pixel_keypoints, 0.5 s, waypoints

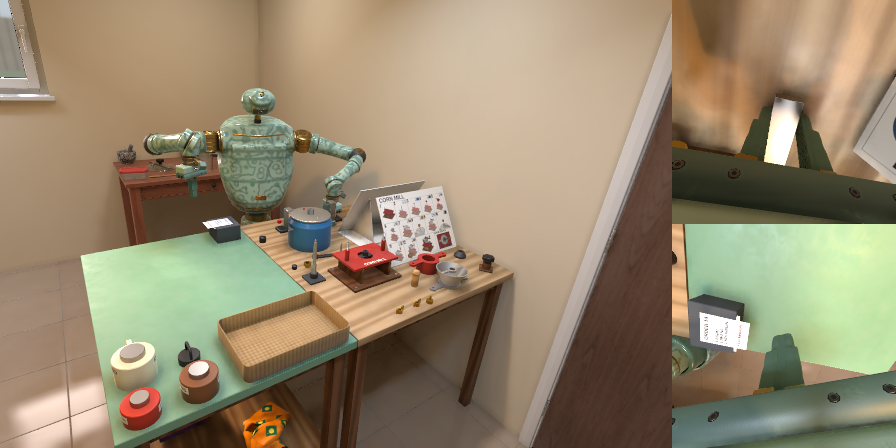R -566 -121 1512, -7 92 40, -47 32 -82, 0. L -25 -5 1980, -6 92 40, 58 35 -73, 28. Base. Camera 782, 6 -92 -39

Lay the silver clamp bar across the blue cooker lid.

R355409501360452500356454500 L504462517504495521502493511 B500500500
